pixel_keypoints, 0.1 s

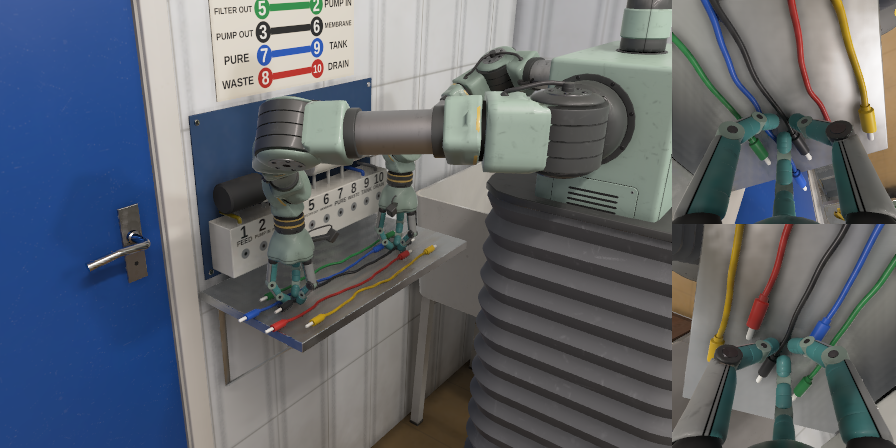R 144 46 1470, -2 93 36, -70 -27 66, 13, tips 0 -15 146, 12 7 147, -13 7 146. L -85 144 1240, 3 91 41, 82 22 -54, 15, tips 0 16 146, 13 -8 146, -14 -8 146. Base. Camera 628, -1 -92 -39

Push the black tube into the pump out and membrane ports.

R561459501563531502554526499t500504500i498499500m504498501 L454527500463609502453603499t500495500i496503500m503501500 B500500500
